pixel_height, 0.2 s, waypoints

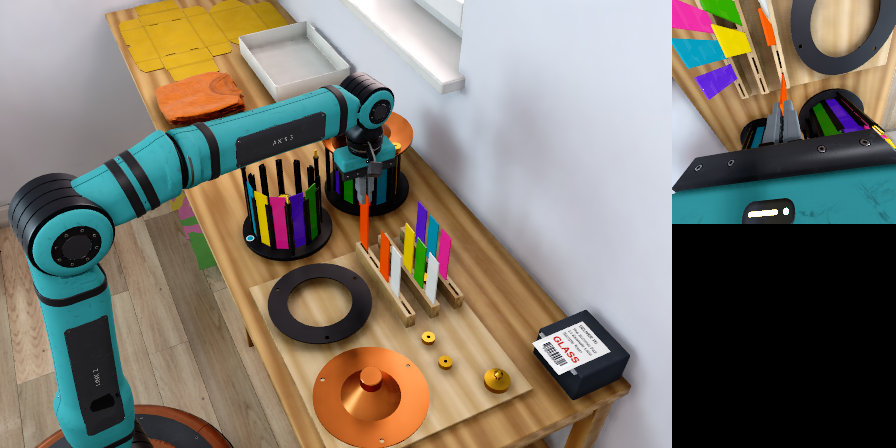R 35 880 1028, 0 100 0, -91 0 -41, 2. Camera 1072, -2 68 73, 100 3 0

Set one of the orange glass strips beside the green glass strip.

R357164262500515500498
